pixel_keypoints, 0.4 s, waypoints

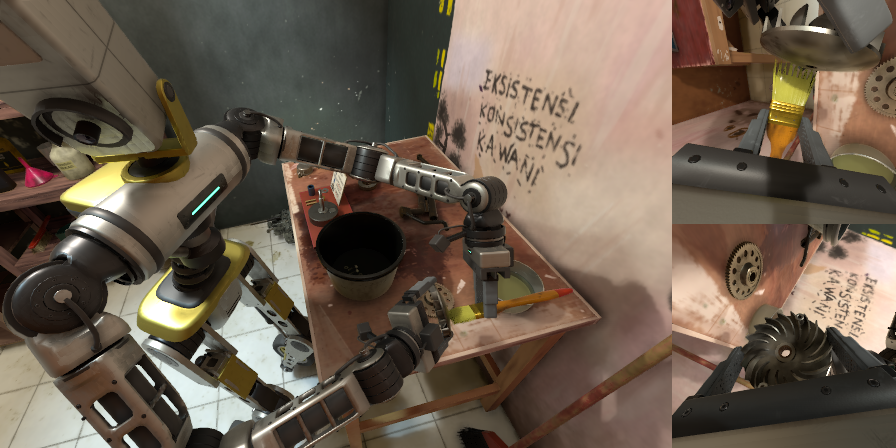R 202 168 600, 67 -29 68, -32 -94 -9, 106. L 282 152 572, 12 98 18, 13 -20 97, 40. Base. Camera 1474, -9 -72 -69

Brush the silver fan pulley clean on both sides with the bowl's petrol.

R569674501609664499592584501 L640521554637601542645617563 B500500500
